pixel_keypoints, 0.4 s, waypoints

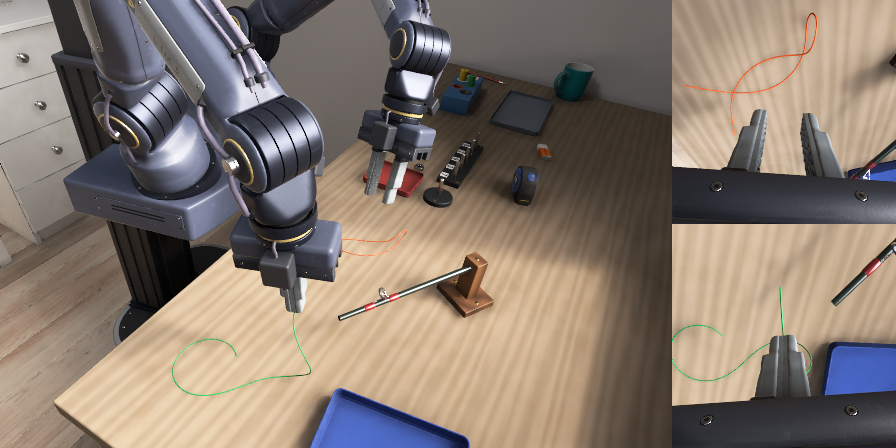R -50 93 553, 3 73 68, 98 13 -17, 0. L 72 -53 742, -22 89 39, 70 42 -57, 28. Camera 1300, 6 -77 -63

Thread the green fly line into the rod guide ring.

R465511498466611503481620496 L595365425578491378552473397
